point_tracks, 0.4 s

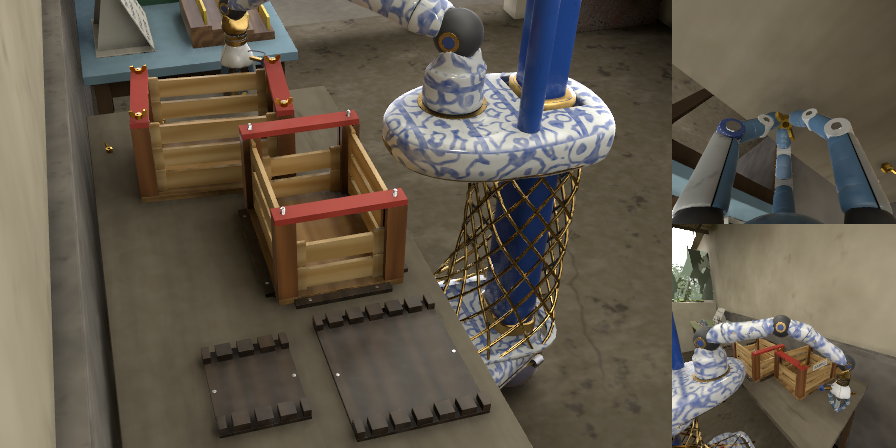R -261 -354 2391, 0 80 60, -85 32 -43, 11, tips 0 -12 146, 13 8 146, -11 6 146. Base. Camera 1953, 0 -80 -59
0: (235.6, 51.3, 2.319)
1: (243.5, 90.6, 2.398)
2: (233.3, 93.5, 2.384)
3: (0.000, -0.012, 0.146)
4: (0.013, 0.008, 0.146)
5: (-0.011, 0.006, 0.146)
base: (0.000, 0.000, 0.000)

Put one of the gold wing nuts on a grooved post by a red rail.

0: (235.4, 25.6, 2.211)
1: (241.9, 68.2, 2.287)
2: (235.0, 70.0, 2.279)
3: (0.000, -0.005, 0.142)
4: (0.003, 0.001, 0.140)
5: (-0.002, 0.002, 0.140)
